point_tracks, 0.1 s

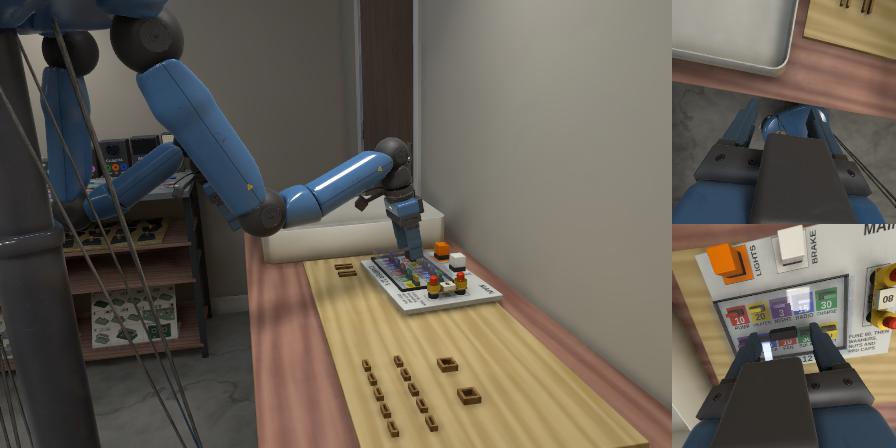R 170 55 1246, 22 92 32, 25 26 -93, 70. L -252 -8 1366, 44 84 32, 18 27 -95, 70. Base. Camera 497, -4 -96 -28
0: (399.1, 198.3, 1.208)
1: (401.5, 241.2, 1.289)
2: (416.2, 253.2, 1.204)
10: (210.8, 178.5, 1.327)
11: (235.2, 224.5, 1.323)
12: (234.9, 215.1, 1.408)
base: (0.000, 0.000, 0.000)

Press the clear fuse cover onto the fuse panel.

0: (390.5, 184.8, 1.189)
1: (396.4, 227.4, 1.273)
2: (410.9, 239.4, 1.189)
10: (210.5, 178.5, 1.327)
11: (235.0, 224.5, 1.323)
12: (234.7, 215.1, 1.408)
